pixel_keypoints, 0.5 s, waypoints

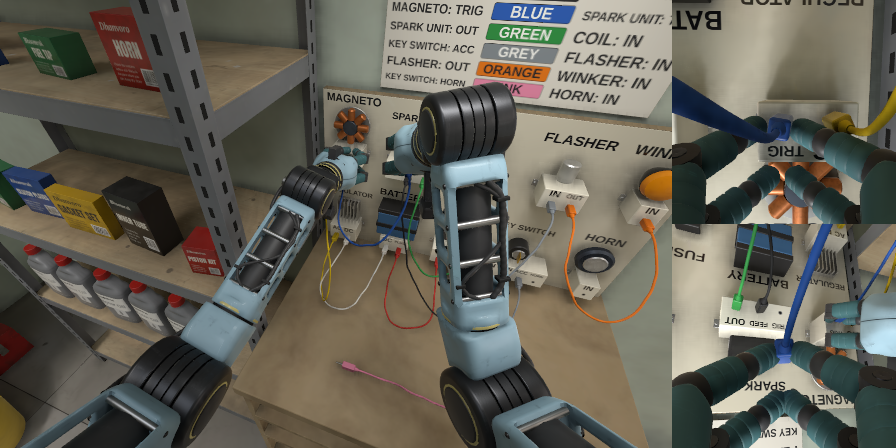R 119 -104 519, 0 -6 100, -100 0 0, 4, tips 17 -10 130, 19 11 130, -19 4 130, -19 -4 129. L 29 -137 688, 33 -40 86, -94 -22 25, 13, tips 19 11 128, 19 -19 132, -19 -10 130, -19 8 130. Base. Head 0 41. Camera 1460, 0 -75 -66

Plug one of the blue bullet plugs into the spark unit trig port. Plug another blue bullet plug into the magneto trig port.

R594382498577403498565403498t500533478i500454453m500457454r500542455 L486443461498414468516420465t500502500i500500499m500498500r500504500 B500500500 E500500
